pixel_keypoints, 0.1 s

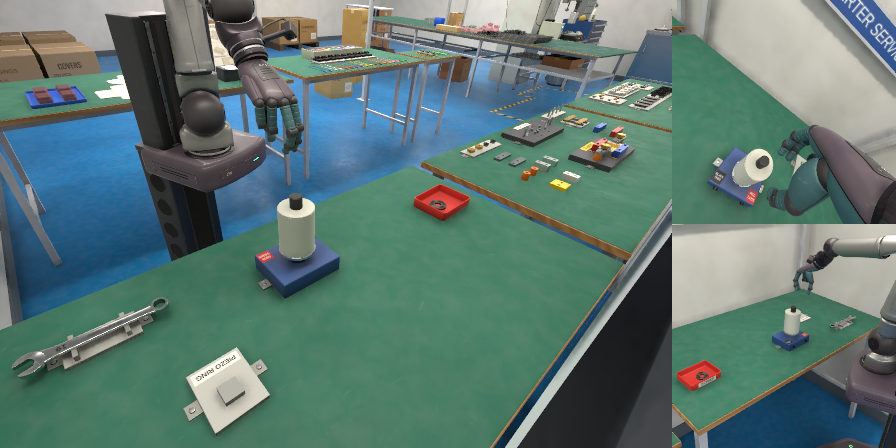R -104 -157 643, -4 82 57, 65 46 -61, 47, tips 15 16 124, 24 77 125, 6 78 126, -10 40 66, -22 39 59. Base. Camera 542, 4 -81 -58

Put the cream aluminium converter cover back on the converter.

done
